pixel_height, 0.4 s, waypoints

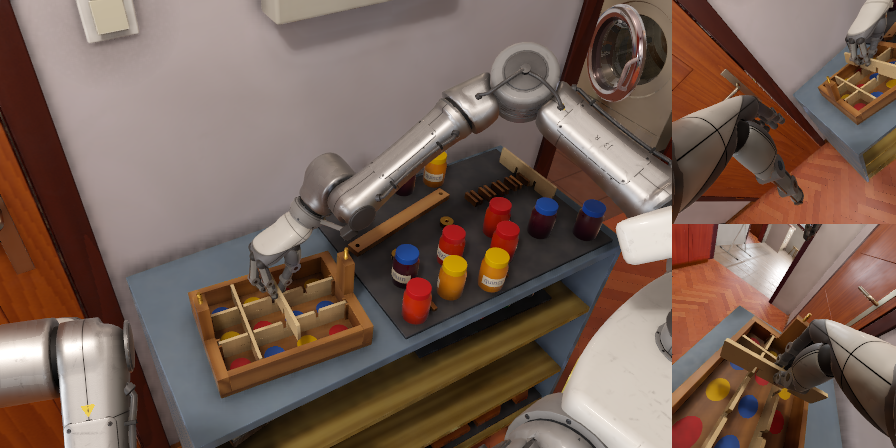R -97 823 724, -4 100 -3, -90 -5 -42, 1, tips 17 42 135, 26 58 137, 7 59 135, -11 47 60. L -316 679 427, 0 100 0, 35 0 -94, 104, tips 9 10 133, 25 -112 135, 7 -113 135, -11 -113 131. Base. Camera 944, 1 68 74, 100 -2 0

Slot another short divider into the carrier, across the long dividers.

R276290110500500500499t502525489i496485494m499488494r500499500 L084383265 B500500500
